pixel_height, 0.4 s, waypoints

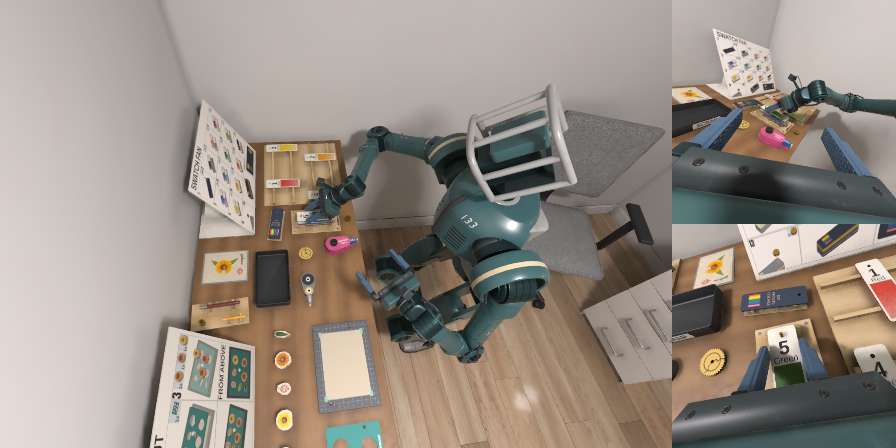R -27 954 674, -71 70 -9, -13 0 99, 41. L 176 818 412, -56 7 83, 82 -9 56, 110. Base. Camera 1004, 6 83 55, 100 -7 0

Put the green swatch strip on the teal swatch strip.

R308215039500500500491 B500500500
